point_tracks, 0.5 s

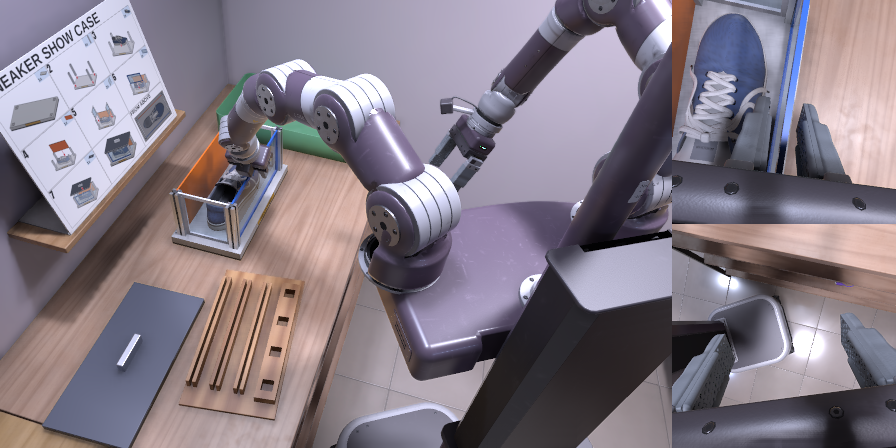R 230 -106 1124, -48 70 53, -15 -66 73, 94. L -194 -134 1310, 7 25 97, 96 24 -13, 26. Base. Camera 993, 7 -70 -71
0: (477.8, 128.7, 1.060)
1: (451.0, 189.8, 1.082)
2: (435.1, 158.0, 1.166)
10: (245.9, 150.7, 1.194)
11: (265.7, 171.1, 1.307)
12: (248.4, 167.0, 1.313)
base: (0.000, 0.000, 0.000)

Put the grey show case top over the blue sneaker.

0: (478.0, 128.8, 1.060)
1: (451.2, 189.8, 1.082)
2: (435.3, 158.1, 1.166)
10: (244.6, 136.0, 1.160)
11: (264.7, 158.0, 1.273)
12: (246.9, 154.0, 1.279)
